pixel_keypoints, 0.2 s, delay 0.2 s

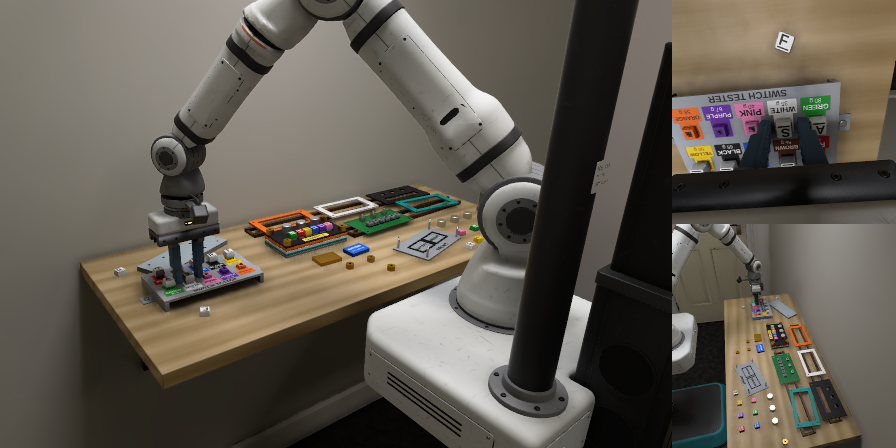R -268 89 978, -4 92 38, -79 20 -57, 28. Camera 498, 3 -93 -37

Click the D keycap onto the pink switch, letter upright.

R375447506390535506366546506
